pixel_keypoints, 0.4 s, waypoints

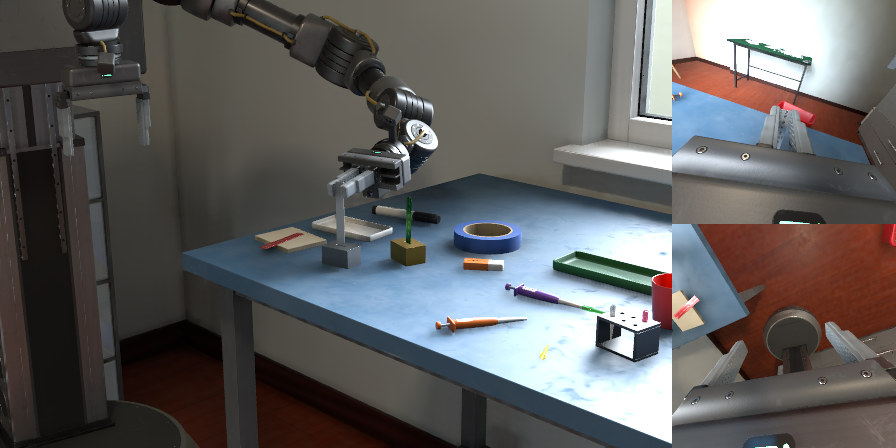R -354 -126 1597, 2 96 29, -85 17 -50, 110. L 7 -55 1615, -58 37 -73, -81 -15 56, 14. Camera 533, -2 -96 -29

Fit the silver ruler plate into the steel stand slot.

R265261500311369500231385500 L544412500498448498509451503
